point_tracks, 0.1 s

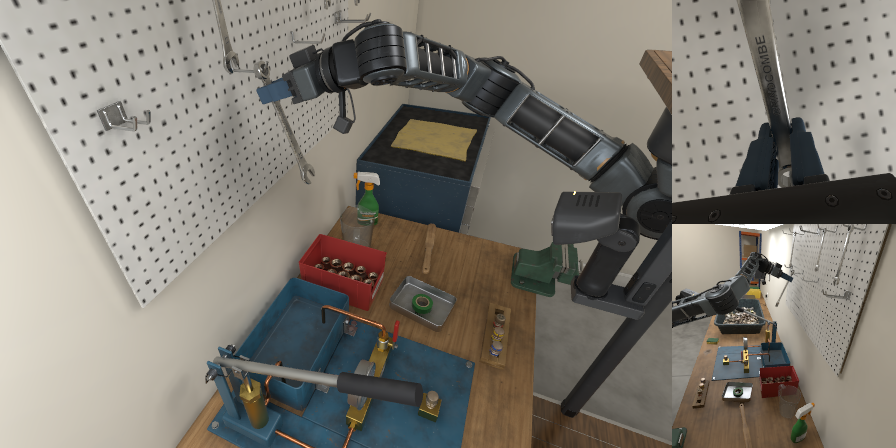R -121 -239 672, -84 6 54, -41 57 -71, 18. Camera 917, -2 -78 -62
0: (322.9, 73.0, 0.608)
1: (274.0, 88.2, 0.686)
2: (262.9, 94.8, 0.659)

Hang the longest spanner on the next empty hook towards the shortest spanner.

0: (322.4, 58.6, 0.593)
1: (275.4, 87.7, 0.673)
2: (269.3, 91.4, 0.659)
